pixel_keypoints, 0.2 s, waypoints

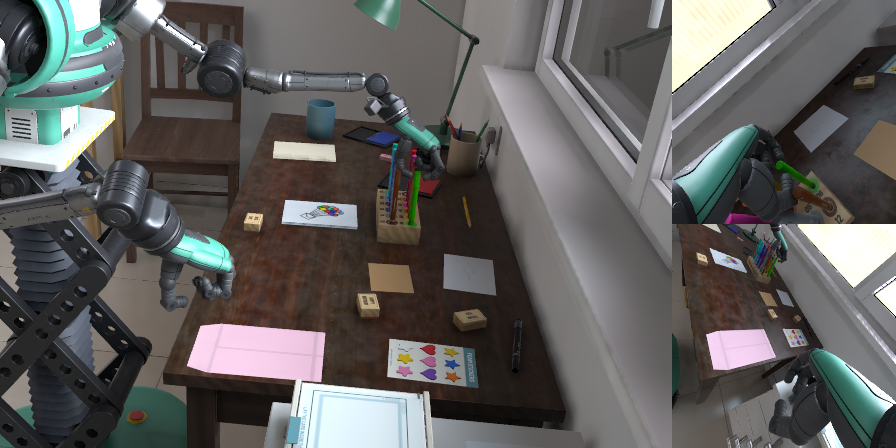R -189 112 1048, -8 89 44, 80 -21 57, 14, tips 18 26 107, 17 67 108, 7 44 74, -10 40 66, -21 39 60. L 175 -92 1646, -3 93 37, -95 -15 28, 9, tips 18 -29 107, 18 -64 108, 7 -43 74, -10 -41 65, -21 -40 58. Base. Camera 780, 8 -89 -44

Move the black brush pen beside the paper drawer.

R362504500348625499375614501t500500500i500500500m500500500r500500499l500500500 L585334491573414493590418492t500500499i500499500m500500500r500500501l501500501 B500500500
